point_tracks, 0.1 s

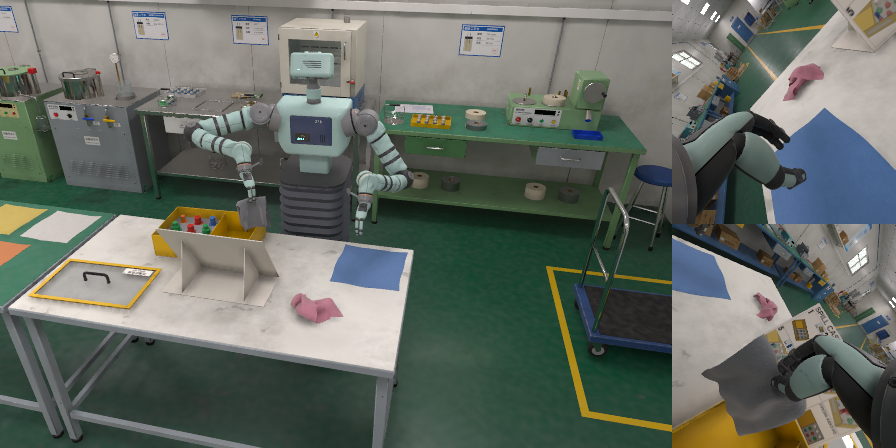R -351 -103 2129, 0 87 50, 27 48 -84, 0, tips 13 35 102, 18 47 105, 5 47 104. L 97 25 2090, -1 86 50, 16 -50 85, 40, tips 12 -13 104, 18 -66 105, 3 -66 105. Base. Camera 1232, 1 -87 -50
0: (248.3, 172.0, 2.069)
1: (250.4, 197.3, 2.137)
2: (251.1, 199.4, 2.121)
3: (0.013, 0.035, 0.102)
4: (0.018, 0.047, 0.105)
5: (0.005, 0.047, 0.104)
10: (359.7, 203.3, 2.030)
11: (359.6, 225.5, 2.116)
12: (357.8, 233.0, 2.065)
13: (0.012, -0.013, 0.104)
14: (0.018, -0.066, 0.105)
15: (0.003, -0.066, 0.105)
base: (0.000, 0.000, 0.000)

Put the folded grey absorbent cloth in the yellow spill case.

0: (243.8, 171.5, 2.074)
1: (246.3, 196.7, 2.143)
2: (246.3, 198.9, 2.126)
3: (0.018, 0.066, 0.083)
4: (0.016, 0.024, 0.092)
5: (0.004, 0.036, 0.098)
10: (359.7, 203.4, 2.030)
11: (359.7, 225.6, 2.116)
12: (357.8, 233.0, 2.065)
